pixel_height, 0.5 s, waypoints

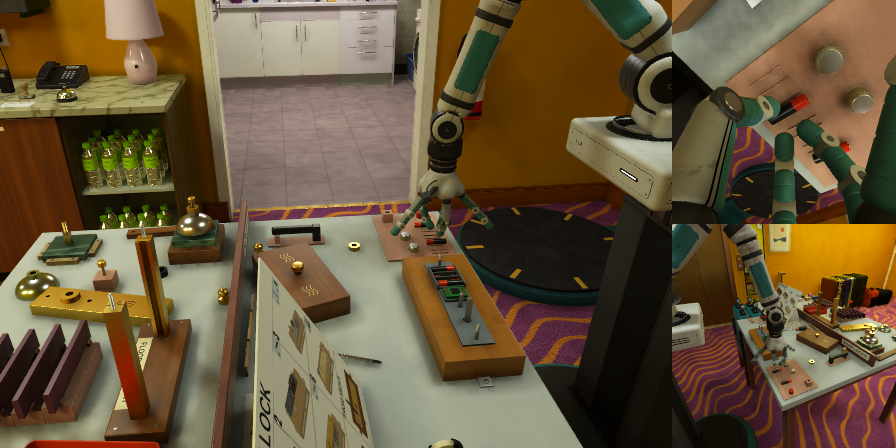R 239 606 1131, 0 100 0, -12 0 99, 23, tips 0 -19 146, 113 -37 129, 12 16 147, -11 16 147, -113 -36 129. Base. Camera 662, 0 47 88, 100 1 0

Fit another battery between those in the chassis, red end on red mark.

R435234024500502500499t500501500i500500500m500500500r500500500l500500500 B500500500
